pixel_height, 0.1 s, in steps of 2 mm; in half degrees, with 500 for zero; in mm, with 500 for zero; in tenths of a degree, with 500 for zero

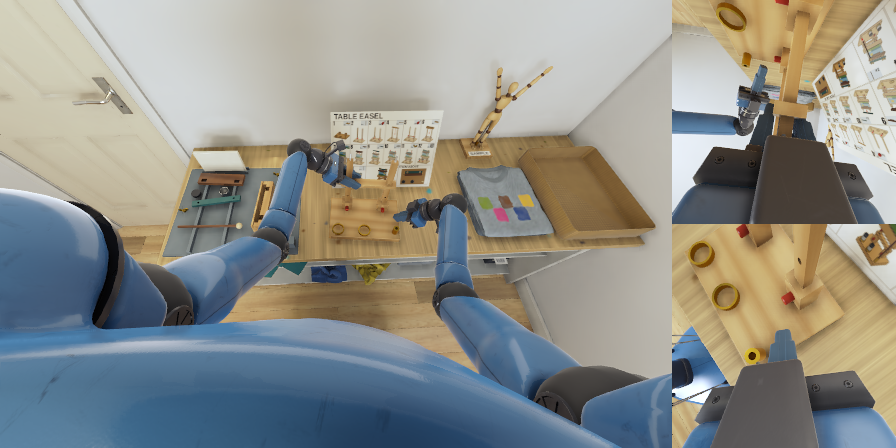R 235 798 468, -55 79 27, 44 0 90, 0. L 70 671 540, 81 58 -4, 5 0 100, 29. Base. Camera 1593, 0 88 48, 100 0 0

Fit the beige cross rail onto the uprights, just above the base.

R397217397500500500501 L355187441500500500471 B500500500
